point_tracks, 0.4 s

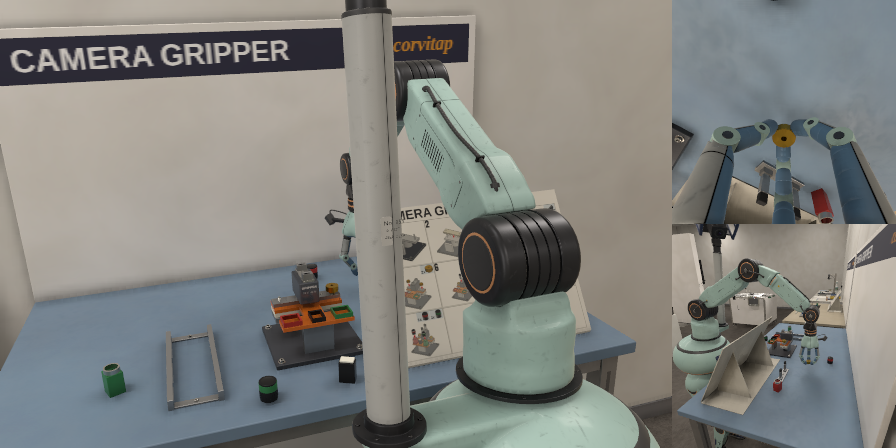R 65 108 1383, 5 95 30, 89 -17 41, 19, tips 0 -17 146, 14 9 146, -16 9 147. Base. Camera 574, -4 -95 -30
0: (360.0, 220.5, 1.347)
1: (354.7, 269.0, 1.375)
2: (368.6, 265.7, 1.391)
3: (0.000, -0.017, 0.146)
4: (0.014, 0.009, 0.146)
5: (-0.016, 0.009, 0.147)
base: (0.000, 0.000, 0.000)

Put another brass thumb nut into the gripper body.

0: (343.6, 209.4, 1.289)
1: (341.0, 259.7, 1.319)
2: (350.1, 257.7, 1.329)
3: (0.000, -0.003, 0.140)
4: (-0.001, 0.001, 0.137)
5: (0.000, -0.002, 0.137)
